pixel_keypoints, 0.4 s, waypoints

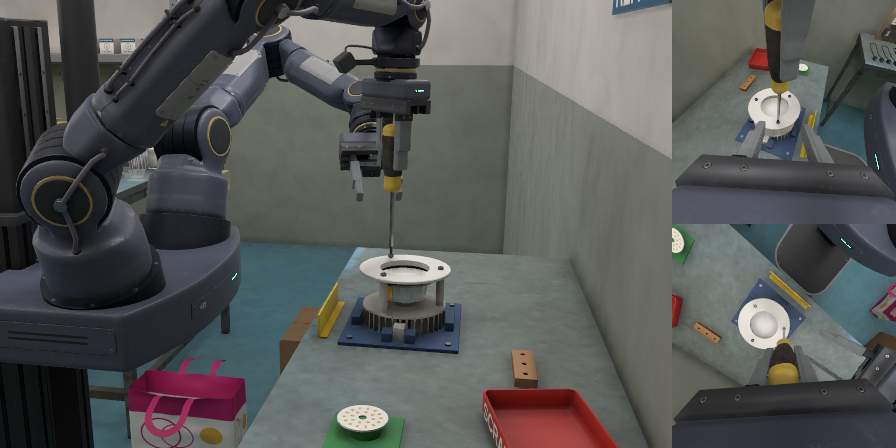R 85 -96 1093, -2 97 23, -55 -20 81, 29. L 69 -52 1172, 7 75 -66, -100 2 -9, 52. Base. Camera 415, 0 -97 -24

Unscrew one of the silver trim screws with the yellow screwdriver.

R559277498557400508553397490 L534376500 B500500500
